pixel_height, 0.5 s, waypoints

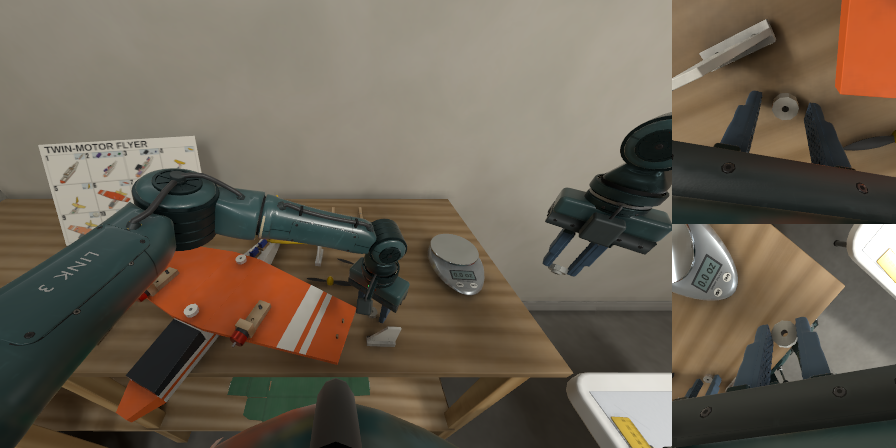R 391 298 272, 0 100 -1, 75 -1 -66, 23. L 83 472 290, 0 100 0, -78 0 63, 42. Base. Head 0 38. Camera 494, 0 62 79, 100 0 0

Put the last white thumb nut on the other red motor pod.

R561262197500500500495 L372310017500500500476 B500500500 E499499
